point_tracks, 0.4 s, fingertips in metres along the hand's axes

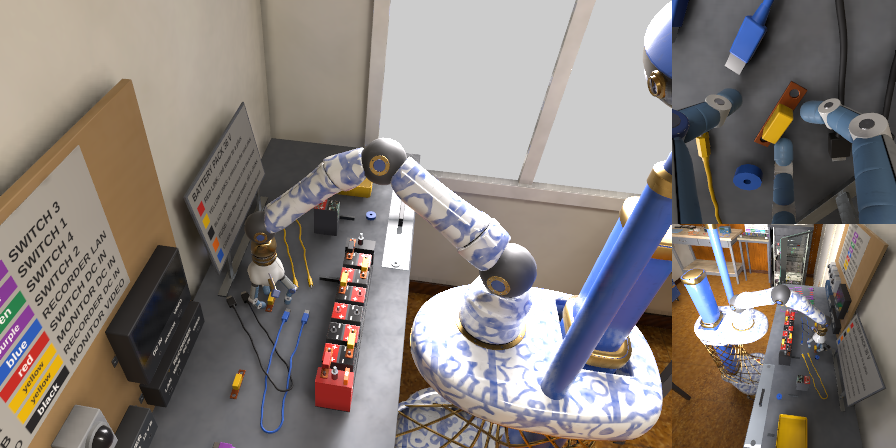R -175 192 1354, -1 74 68, -99 -12 11, 49, tips 0 -48 147, 22 12 147, -22 12 147. Base. Camera 1075, 2 -74 -67
0: (264.4, 265.2, 1.273)
1: (281.0, 298.2, 1.351)
2: (255.3, 294.7, 1.358)
3 thumb: (0.000, -0.048, 0.147)
4 index: (0.022, 0.012, 0.147)
5 middle: (-0.022, 0.012, 0.147)
base: (0.000, 0.000, 0.000)

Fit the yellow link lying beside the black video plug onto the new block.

0: (264.6, 265.1, 1.273)
1: (279.1, 297.8, 1.351)
2: (257.4, 294.8, 1.357)
3 thumb: (0.000, -0.032, 0.147)
5 middle: (-0.021, 0.012, 0.147)
